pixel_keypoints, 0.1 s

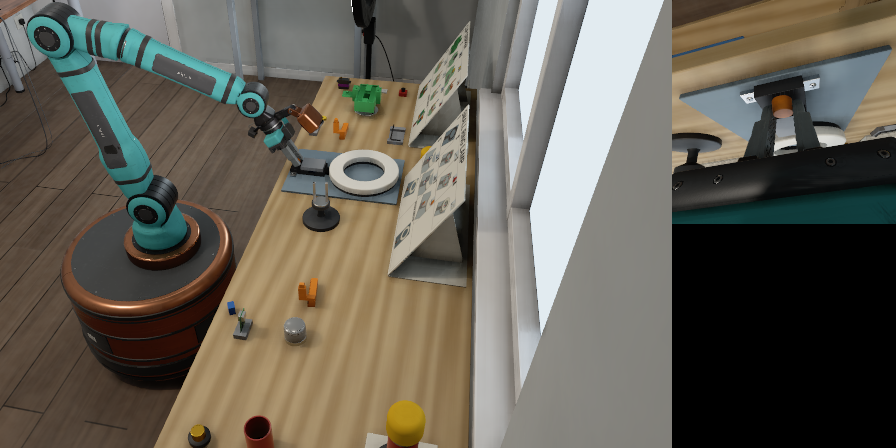R -118 -195 1737, 53 71 47, 20 -64 74, 20. Camera 1029, 0 -76 -65

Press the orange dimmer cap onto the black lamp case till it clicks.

R438356500460405504461399495
